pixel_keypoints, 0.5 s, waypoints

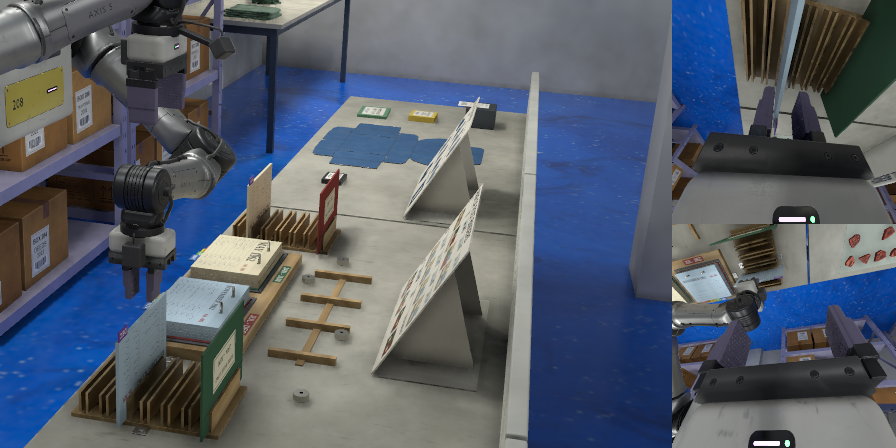R -248 -163 1394, -6 94 33, -20 31 -93, 94. L -315 107 1631, -6 94 33, 98 12 -16, 25. Base. Camera 862, 6 -94 -33

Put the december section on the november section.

R322195500 L306541511319645511293640510 B500500500
